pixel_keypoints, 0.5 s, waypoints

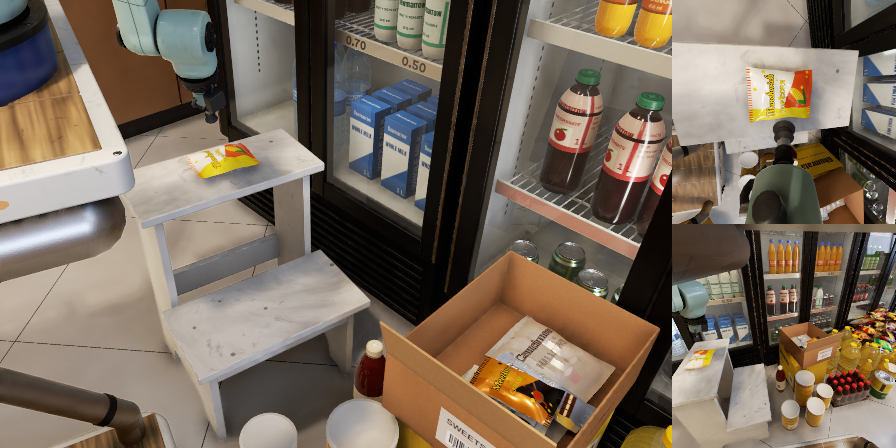R -239 -202 1130, 2 53 84, 68 -63 38, 40. Camera 1145, 1 -80 -60

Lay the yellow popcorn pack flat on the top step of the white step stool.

R356266466360346475383318473
